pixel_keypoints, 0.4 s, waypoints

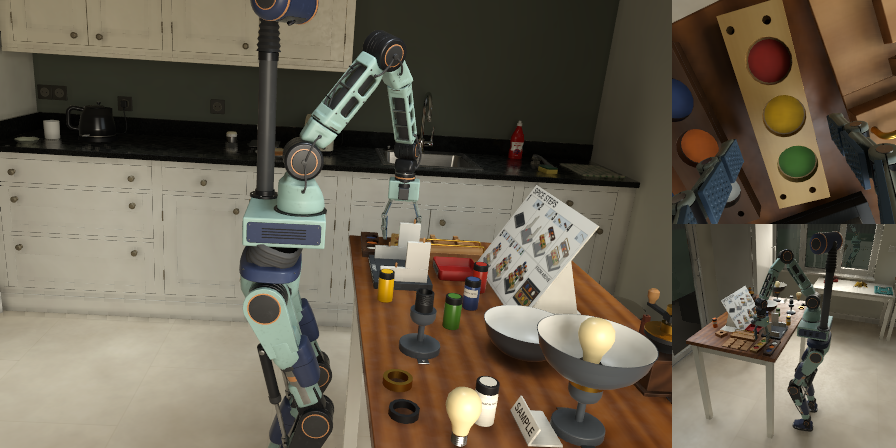R 207 34 1908, -5 96 29, 99 8 -10, 83. Base. Camera 624, 6 -96 -29

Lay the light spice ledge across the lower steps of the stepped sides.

R566475503546525503577530503
